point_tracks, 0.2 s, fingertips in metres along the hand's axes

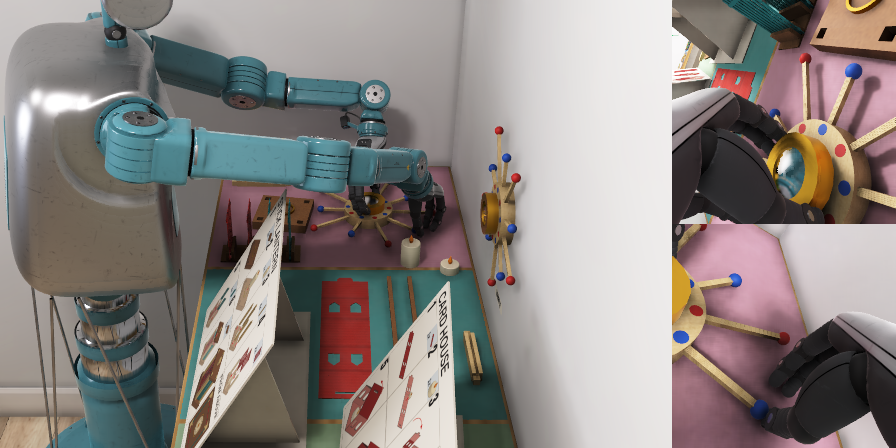R 185 6 1994, -1 85 53, 63 -40 67, 20, tips 11 29 124, 21 64 126, 4 65 125. L 70 -49 2042, 22 88 41, 41 -47 78, 62, tips 15 -7 124, 21 -85 125, 4 -84 125. Base. Camera 1067, 1 -85 -52
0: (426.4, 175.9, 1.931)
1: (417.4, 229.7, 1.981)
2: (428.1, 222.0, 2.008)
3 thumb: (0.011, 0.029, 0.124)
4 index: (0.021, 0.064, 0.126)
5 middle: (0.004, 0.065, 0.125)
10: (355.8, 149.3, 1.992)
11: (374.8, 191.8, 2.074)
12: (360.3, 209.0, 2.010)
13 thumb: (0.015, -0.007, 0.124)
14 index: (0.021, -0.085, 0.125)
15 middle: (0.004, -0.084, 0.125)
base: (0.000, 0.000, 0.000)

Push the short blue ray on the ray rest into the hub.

0: (421.6, 173.9, 1.938)
1: (412.7, 227.6, 1.988)
2: (423.6, 219.8, 2.015)
3 thumb: (0.017, 0.029, 0.124)
10: (355.4, 153.1, 1.996)
11: (373.0, 196.5, 2.073)
12: (361.2, 210.9, 2.021)
13 thumb: (0.016, -0.030, 0.122)
14 index: (0.021, -0.072, 0.125)
15 middle: (0.004, -0.075, 0.123)
